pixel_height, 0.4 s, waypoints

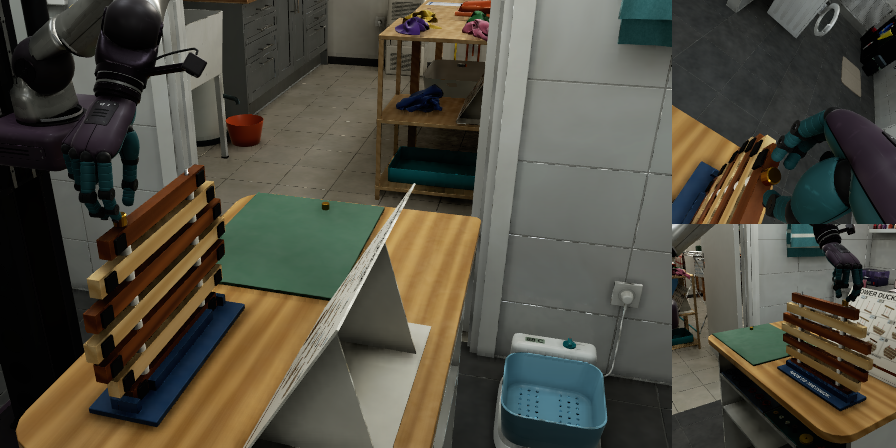R -287 377 836, 0 100 2, -29 2 -96, 28, tips 15 25 124, 24 68 126, 7 68 125, -10 41 66, -21 39 59. Base. Camera 689, 0 44 90, 100 0 0

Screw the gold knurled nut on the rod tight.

R116204311499401500501t500500500i500500500r500500500l500500500 B500500500
